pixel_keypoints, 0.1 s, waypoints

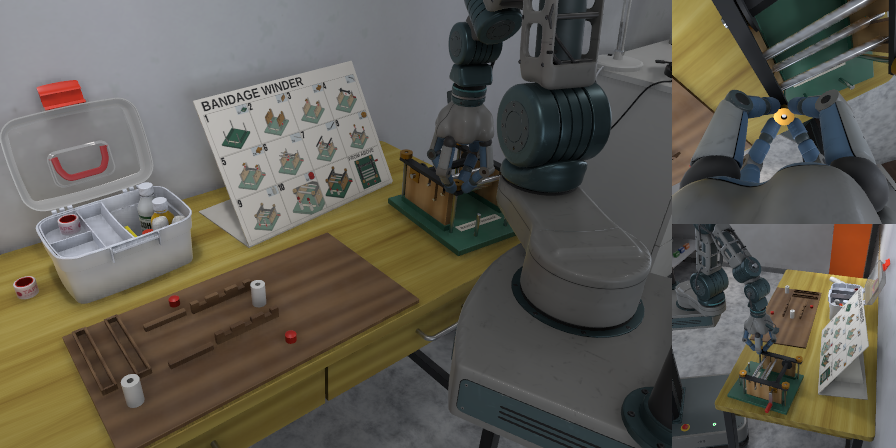R 233 -82 1080, 0 85 52, 75 35 -56, 22, tips 0 -21 157, 21 0 156, 0 20 156, -20 0 156. Base. Camera 624, 0 -85 -52

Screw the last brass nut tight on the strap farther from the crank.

R627345500613430495626437503t500504498i493500497m500493497r507500497 B501500500
